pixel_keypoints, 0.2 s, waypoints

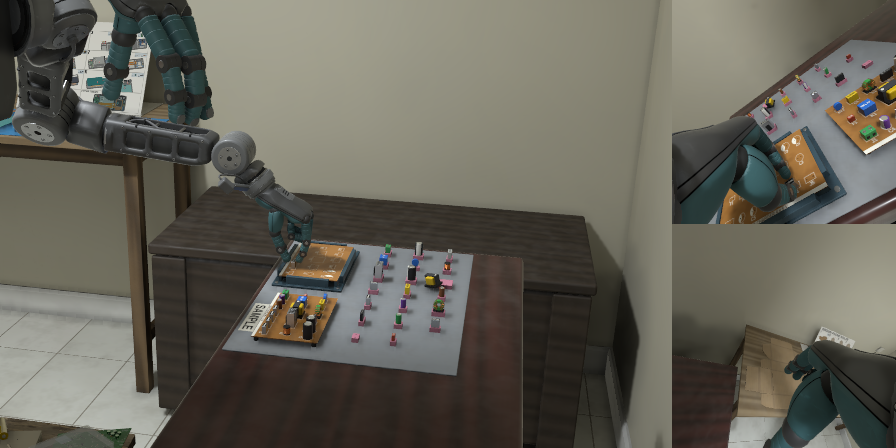R -163 -114 824, -2 94 34, 78 23 -58, 96, tips 15 -12 123, 21 106 124, 4 106 125, -13 107 122. L -80 60 1729, 3 94 35, -99 -2 14, 2, tips 15 -35 124, 16 -58 125, 7 -44 64, -10 -42 56. Base. Camera 682, 2 -94 -34

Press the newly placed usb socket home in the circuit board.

R313121500t500500500 L458450499453540498461541498t500496500i500499500m500500511r500502510 B500500500
